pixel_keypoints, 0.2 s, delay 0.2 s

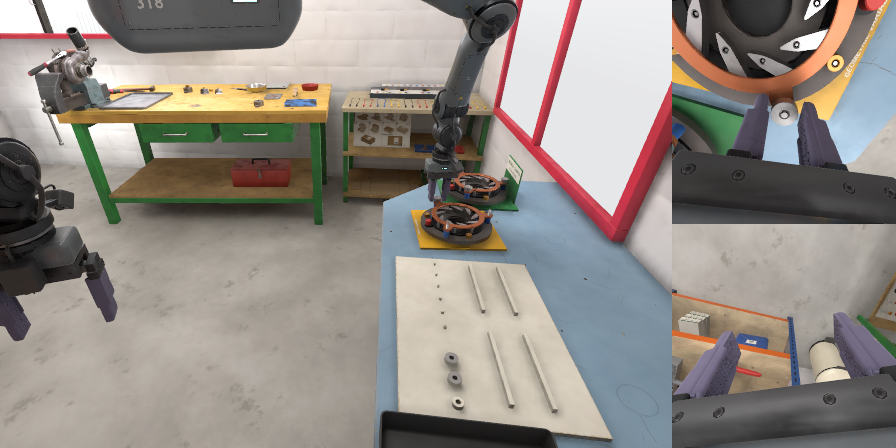R -358 124 487, 1 86 52, 95 -16 25, 94. L 326 -88 1178, 1 85 52, -100 3 -3, 31. Base. Camera 613, -1 -86 -52

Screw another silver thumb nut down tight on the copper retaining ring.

R190526500 L605404499592458499608457499 B500500500
